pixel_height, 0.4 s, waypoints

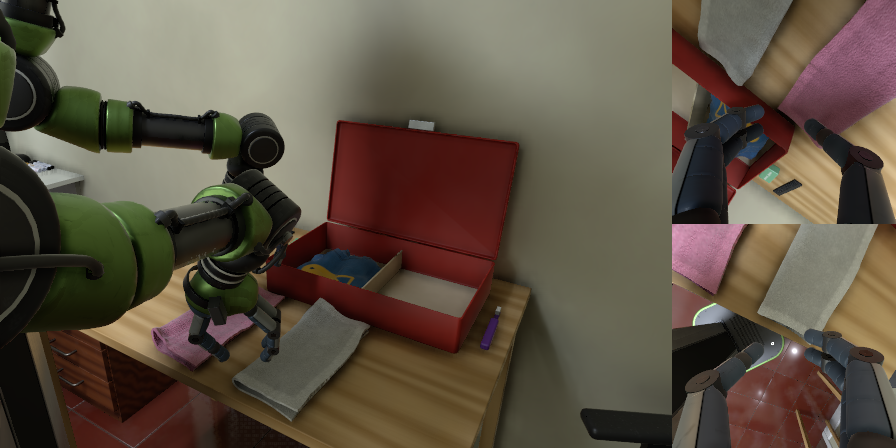R -122 420 542, 14 96 23, 99 -16 4, 44, tips 0 -31 146, 12 30 147, -12 30 147. L -135 409 797, 26 96 10, -96 26 -2, 44, tips 0 31 145, 12 -30 147, -12 -30 147. Base. Camera 527, 1 39 92, 100 -2 0

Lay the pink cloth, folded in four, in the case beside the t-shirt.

R243348107500500500499t500500500i500499500m500500500 L260258118500500500499t500499500i500500500m500500500 B510524576
